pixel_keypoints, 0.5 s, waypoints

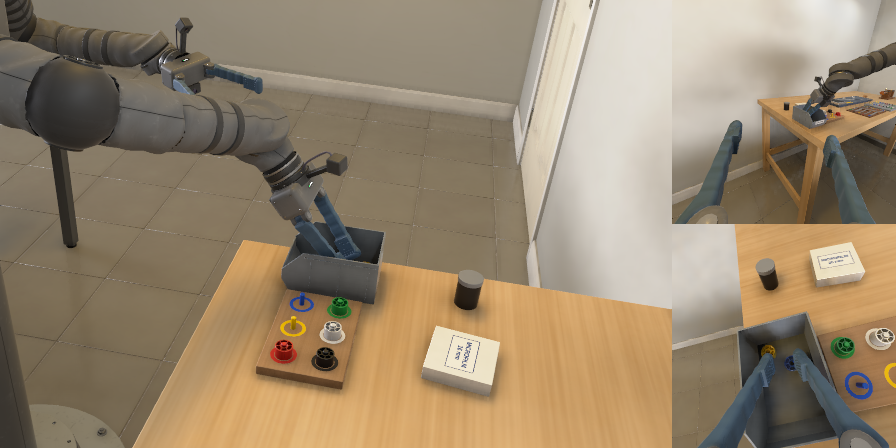R 15 57 1152, 53 78 34, -25 52 -81, 29. L -206 -251 1409, 73 46 -51, -68 43 -59, 124. Camera 690, 8 -85 -52

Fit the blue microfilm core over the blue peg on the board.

R472460503513546493501568493 L357276500
